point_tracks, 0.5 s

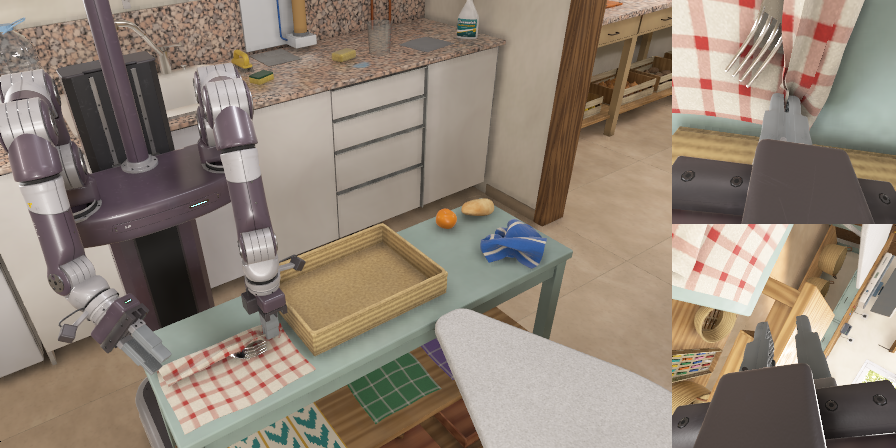R -320 244 998, 73 68 -9, 61 -71 -36, 24. L -138 225 1181, 5 83 55, -52 -45 72, 3. Base. Camera 844, -5 -84 -55
0: (109.8, 313.0, 1.009)
1: (150.2, 366.9, 1.006)
2: (162.3, 351.6, 0.990)
10: (263.1, 285.7, 1.114)
11: (267.5, 326.1, 1.189)
12: (272.2, 332.4, 1.173)
base: (0.000, 0.000, 0.000)

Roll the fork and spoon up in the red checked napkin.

0: (89.7, 335.0, 1.010)
1: (151.5, 362.7, 1.015)
2: (159.4, 339.2, 1.033)
10: (263.2, 285.9, 1.114)
11: (267.3, 325.9, 1.190)
12: (272.6, 333.0, 1.172)
